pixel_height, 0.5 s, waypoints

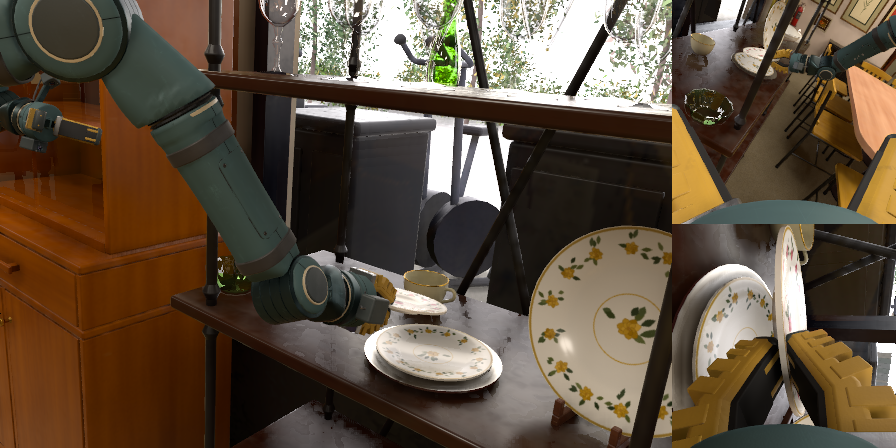R 83 316 751, 60 35 72, 23 -94 27, 1. L -466 145 1053, 89 7 -45, -41 -29 -86, 87. Camera 412, 2 26 96, 100 -7 0

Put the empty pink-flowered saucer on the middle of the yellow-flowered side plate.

R421314087498500501499 L071129267500500500501
